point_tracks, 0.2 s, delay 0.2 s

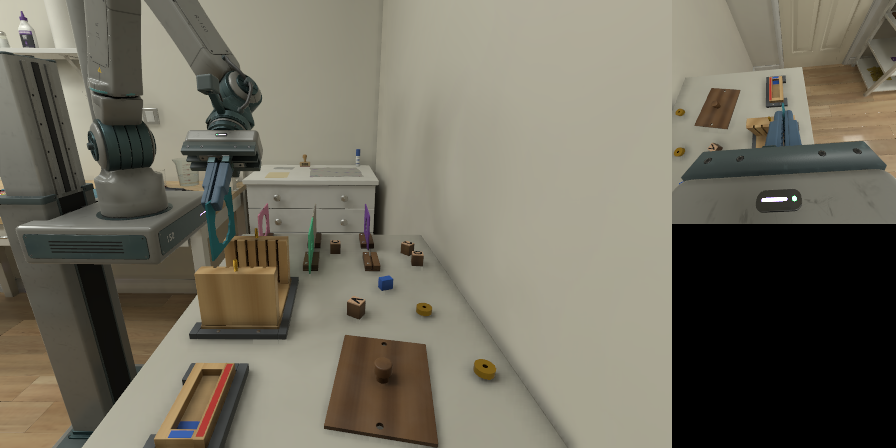R -177 -34 471, 0 86 -51, -100 0 -1, 2. Base. Camera 316, 1 -95 -32
0: (226.0, 139.0, 0.533)
1: (219.7, 199.5, 0.471)
2: (204.0, 199.4, 0.471)
base: (0.000, 0.000, 0.000)

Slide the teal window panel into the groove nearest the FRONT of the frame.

0: (227.0, 143.0, 0.535)
1: (220.1, 203.9, 0.473)
2: (205.9, 203.8, 0.473)
base: (0.000, 0.000, -0.001)
